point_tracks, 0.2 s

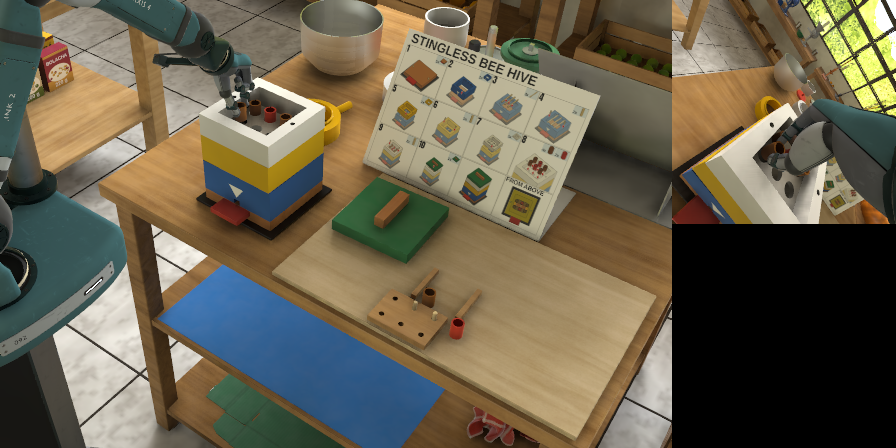R -182 -227 1520, 11 75 65, 41 -63 66, 9, tips 15 29 125, 15 62 126, 7 45 63. Base. Camera 1053, 4 -75 -66
0: (227.0, 47.1, 1.442)
1: (235.7, 107.8, 1.510)
2: (243.2, 99.7, 1.530)
3: (0.015, 0.029, 0.125)
4: (0.015, 0.062, 0.126)
5: (0.007, 0.045, 0.063)
base: (0.000, 0.000, 0.000)

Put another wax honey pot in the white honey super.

0: (226.8, 48.1, 1.442)
1: (237.0, 107.6, 1.513)
2: (242.0, 102.1, 1.526)
3: (0.015, 0.038, 0.122)
4: (0.016, 0.052, 0.124)
